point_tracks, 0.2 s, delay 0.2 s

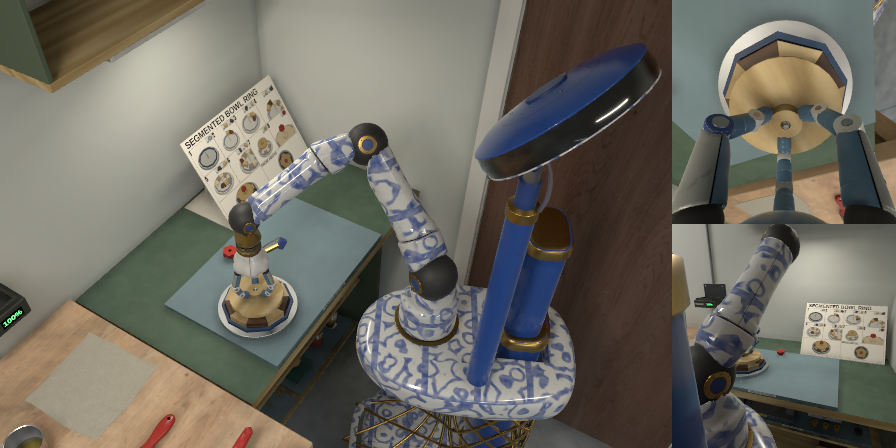R -207 166 1663, 1 71 70, 9 70 -71, 33, tips 0 -23 146, 22 13 147, -21 13 146. Base. Camera 1380, -1 -71 -70
0: (249.4, 256.1, 1.579)
1: (254.1, 279.8, 1.682)
2: (254.1, 295.8, 1.644)
3: (0.000, -0.023, 0.146)
4: (0.022, 0.013, 0.147)
5: (-0.021, 0.013, 0.146)
base: (0.000, 0.000, 0.000)

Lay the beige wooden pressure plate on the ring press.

0: (249.9, 258.6, 1.585)
1: (254.5, 284.1, 1.683)
2: (254.5, 295.8, 1.656)
3: (0.000, -0.012, 0.142)
4: (0.006, 0.004, 0.139)
5: (-0.005, 0.004, 0.138)
